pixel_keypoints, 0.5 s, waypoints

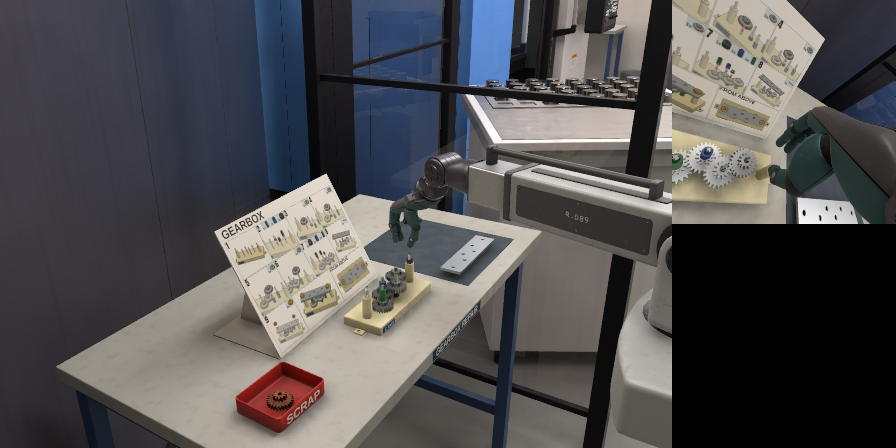R 164 37 1508, 3 92 39, -58 -31 76, 27, tips 15 27 121, 24 69 123, 6 69 123, -9 32 78, -18 32 70. Base. Camera 778, -3 -92 -39

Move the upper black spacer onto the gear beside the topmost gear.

R573466521579539518565528521t500500500i500500501r500500499l501500500 B500500500
